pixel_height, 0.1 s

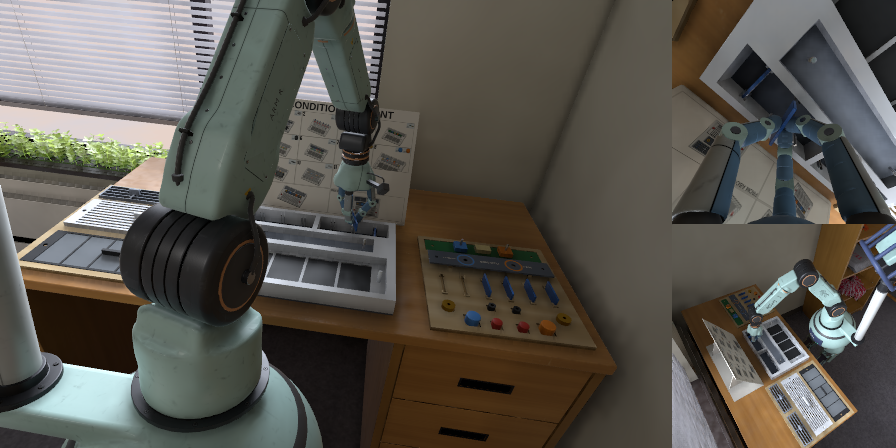R 78 496 801, 6 100 1, -98 6 -18, 2, tips 0 -11 147, 7 5 146, -6 5 146. Base. Camera 562, 4 54 84, 100 -7 0

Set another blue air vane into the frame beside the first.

R352218063499499499498t500508496i493495496m508494495 B500500500
